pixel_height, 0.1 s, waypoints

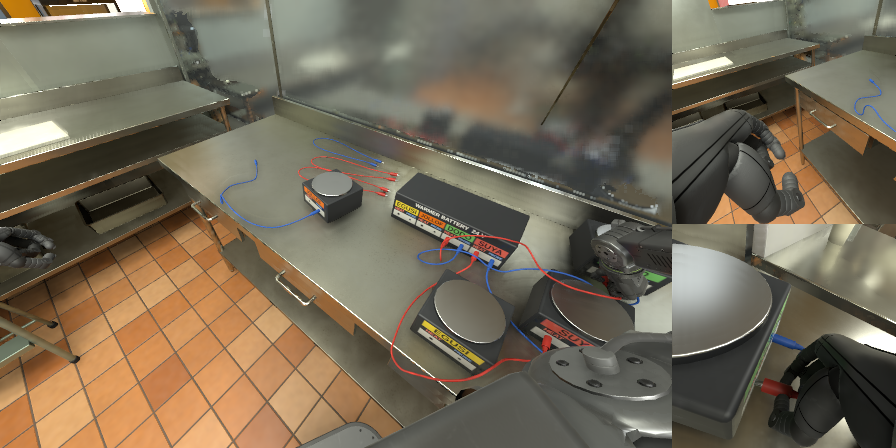R 676 538 326, 11 92 37, 79 14 -60, 1, tips 13 29 90, 16 47 92, 5 38 53, -9 36 47, -19 35 43. L -513 351 275, 41 84 36, 64 2 -77, 8, tips 15 -25 90, 15 -54 91, 5 -36 62, -8 -34 55, -18 -33 50. Base. Head -20 45. Camera 560, 0 71 71, 100 0 0

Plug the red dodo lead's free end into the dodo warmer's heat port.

R601280022500502500499t505521486i505480485m500500501r500500500l501500500 L055252209500500500501t500500500i500500500m499500500l500500500 B500500500 E501500
